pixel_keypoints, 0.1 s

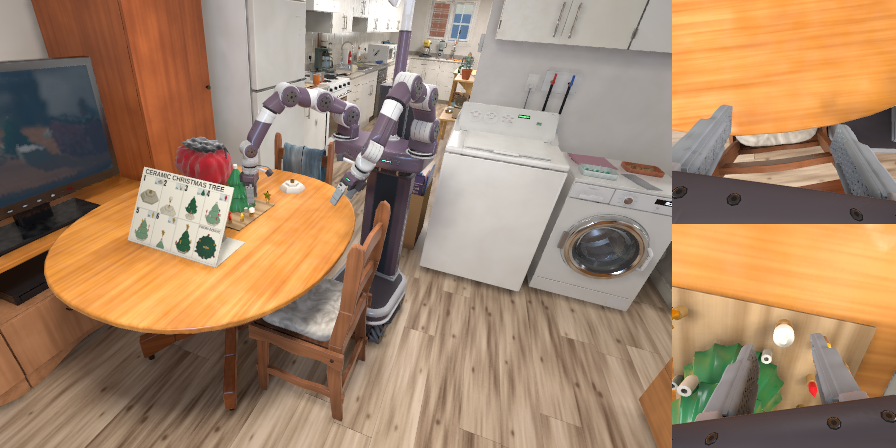R -375 -119 1592, -5 86 51, -2 51 -86, 50. L 23 -99 1341, -45 65 61, 60 -29 75, 94. Base. Camera 822, 6 -86 -50

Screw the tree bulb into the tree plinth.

R414425504 L520425500514455500496465500 B500500500
